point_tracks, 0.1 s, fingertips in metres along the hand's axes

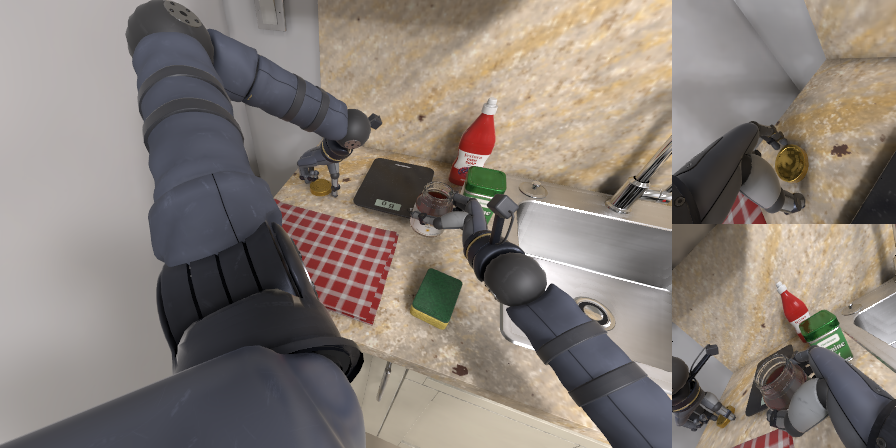R 180 -34 591, -68 -23 70, 70 -50 51, 55, tips 15 13 124, 20 82 125, 4 84 125, -13 86 121, -27 83 109. L -37 -101 769, 0 71 70, 74 48 -48, 75, tips 15 -2 124, 24 -92 125, 6 -92 125, -10 -40 66, -21 -39 60. Camera 491, 0 -71 -70
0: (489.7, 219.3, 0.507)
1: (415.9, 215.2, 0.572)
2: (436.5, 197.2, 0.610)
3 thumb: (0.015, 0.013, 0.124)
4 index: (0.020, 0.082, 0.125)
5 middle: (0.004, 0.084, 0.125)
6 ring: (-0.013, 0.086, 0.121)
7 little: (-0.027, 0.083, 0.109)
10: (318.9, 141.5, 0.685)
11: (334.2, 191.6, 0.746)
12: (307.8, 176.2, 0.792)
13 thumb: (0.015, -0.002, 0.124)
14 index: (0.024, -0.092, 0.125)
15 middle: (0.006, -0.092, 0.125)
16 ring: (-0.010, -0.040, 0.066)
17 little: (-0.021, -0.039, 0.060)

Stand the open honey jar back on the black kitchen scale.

0: (490.2, 219.0, 0.506)
1: (418.3, 213.1, 0.574)
2: (434.8, 198.6, 0.605)
3 thumb: (0.018, 0.064, 0.105)
4 index: (0.020, 0.052, 0.118)
5 middle: (0.005, 0.066, 0.121)
6 ring: (-0.012, 0.078, 0.121)
7 little: (-0.027, 0.080, 0.110)
10: (320.6, 131.0, 0.663)
11: (335.8, 183.9, 0.724)
12: (309.4, 168.0, 0.771)
